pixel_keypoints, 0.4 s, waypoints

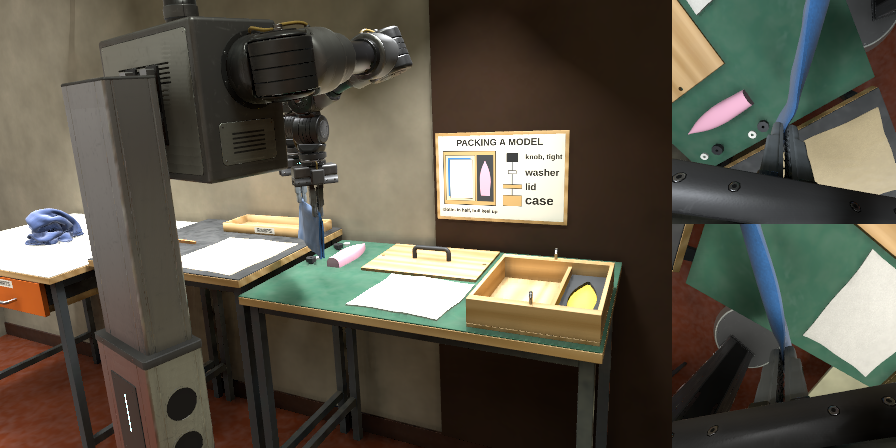R -47 -31 1421, 7 97 23, 96 -13 23, 4. L -101 -75 1623, 8 97 23, -96 13 -23, 4. Base. Camera 535, -7 -97 -23

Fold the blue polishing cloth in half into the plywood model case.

R478411499479481500485480498 L462399499463460500469460498 B500500399
